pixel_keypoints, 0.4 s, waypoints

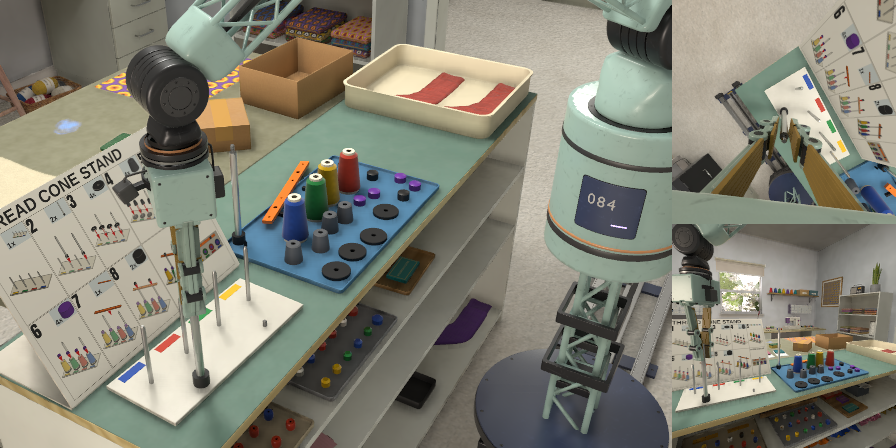R -218 108 1196, -1 84 54, -33 -51 79, 22. Base. Camera 931, 1 -84 -54

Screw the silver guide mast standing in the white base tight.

R348506500357611507354599493 B500500500
